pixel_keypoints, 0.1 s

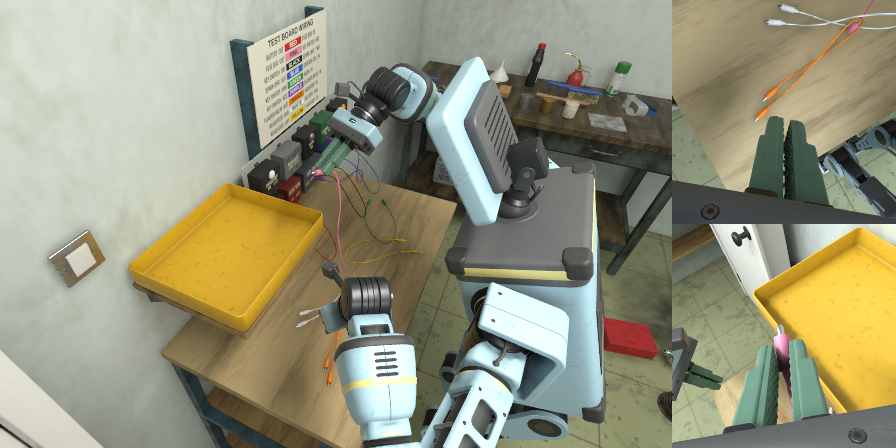R -24 -119 812, -64 77 0, -63 -52 57, 11. L 11 205 831, -18 40 90, 92 -25 30, 4. Base. Camera 981, 1 -75 -66

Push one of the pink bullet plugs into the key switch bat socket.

R522335481490407478483401470 L517625500510638501498646499 B500500500
